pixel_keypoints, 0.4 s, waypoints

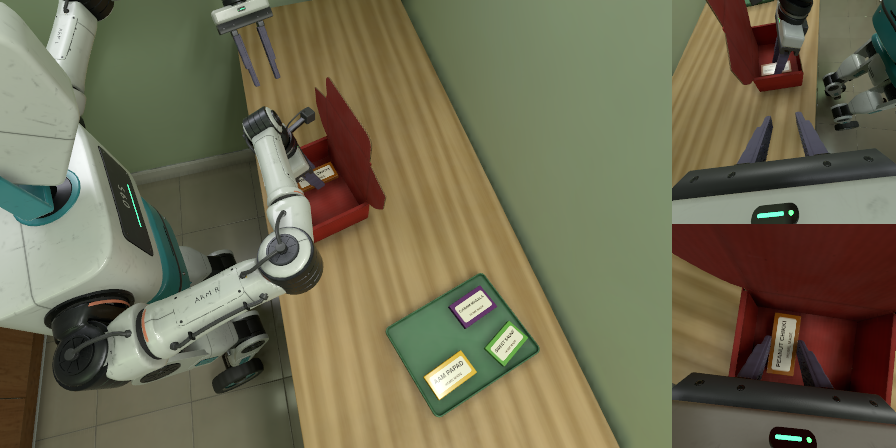R -57 -126 930, 34 25 91, 44 81 -39, 48. L -176 -369 892, 29 80 52, -89 42 -16, 44. Base. Camera 1685, -3 -42 -91

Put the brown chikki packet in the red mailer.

R458403516472415516484448512 L410202500 B500500500
